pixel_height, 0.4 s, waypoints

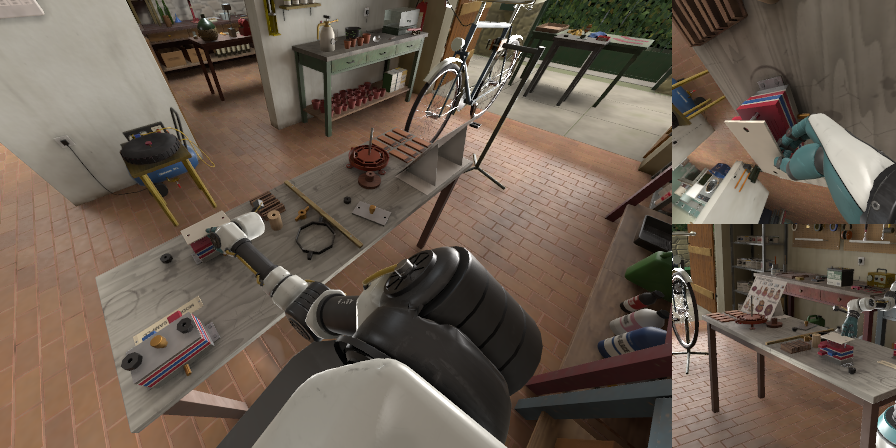R -421 607 490, -96 6 27, 7 100 4, 0, tips 15 40 125, 24 55 125, 7 53 125, -10 43 56, -22 42 51. Base. Head -50 49. Camera 729, 0 75 66, 100 0 0

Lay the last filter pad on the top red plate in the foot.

R210232118494500494500t501518494i499493497m499490494r500500500l501499501 B500500500 E500500
